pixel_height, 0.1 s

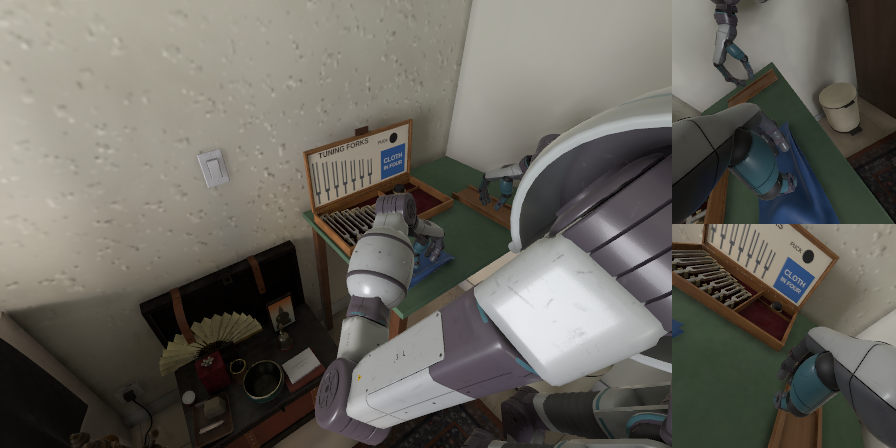R 513 651 927, 0 100 0, -54 0 84, 21, tips 21 37 154, 30 78 155, 6 79 155. L 237 700 709, 0 100 0, -84 -1 -54, 40, tips 21 -28 153, 30 -88 155, 6 -88 155. Base. Camera 748, -3 61 79, 100 5 0

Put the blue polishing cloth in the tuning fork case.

R491201097500500500499t500500500i500500500m500500500 L425262038500499500514t500508500i500494500m500494500 B500500500
